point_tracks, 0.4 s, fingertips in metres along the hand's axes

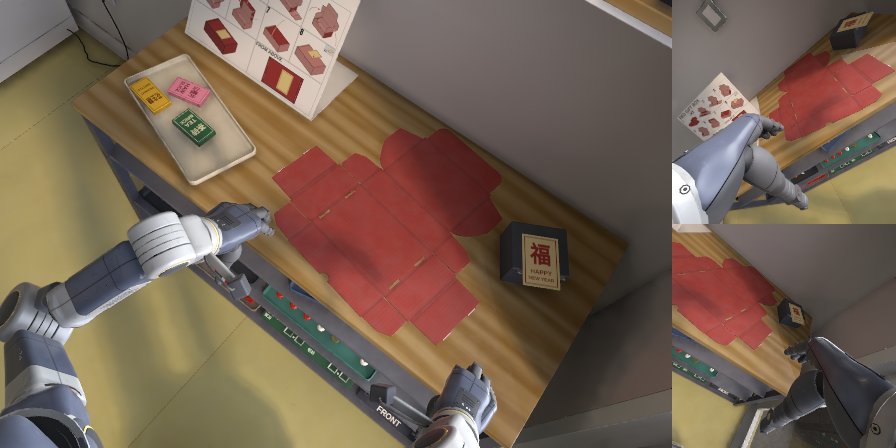R 164 276 840, -8 44 90, 61 -69 39, 96, tips 15 -12 123, 21 106 124, 4 106 125, -13 107 122, -28 104 102. L -153 48 907, -8 44 90, -61 69 -39, 96, tips 15 12 123, 21 -106 124, 4 -106 125, -13 -107 122, -28 -104 102. Base. Camera 1889, 8 -44 -89
0: (463.1, 387.8, 0.733)
1: (420.2, 432.0, 0.818)
2: (460.3, 371.0, 0.863)
3 thumb: (0.015, -0.012, 0.123)
4 index: (0.021, 0.106, 0.124)
5 middle: (0.004, 0.106, 0.125)
6 ring: (-0.013, 0.107, 0.122)
7 little: (-0.028, 0.104, 0.102)
10: (237.3, 219.7, 0.800)
11: (219.3, 276.7, 0.885)
12: (266.3, 227.6, 0.930)
13 thumb: (0.015, 0.012, 0.123)
14 index: (0.021, -0.106, 0.124)
15 middle: (0.004, -0.106, 0.125)
16 ring: (-0.013, -0.107, 0.122)
17 little: (-0.028, -0.104, 0.102)
base: (0.000, 0.000, 0.000)

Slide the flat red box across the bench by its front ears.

0: (461.0, 383.4, 0.736)
1: (418.6, 428.4, 0.821)
2: (458.6, 367.8, 0.866)
10: (236.4, 217.1, 0.805)
11: (218.6, 274.4, 0.889)
12: (265.4, 225.7, 0.935)
base: (0.053, 0.068, -0.021)
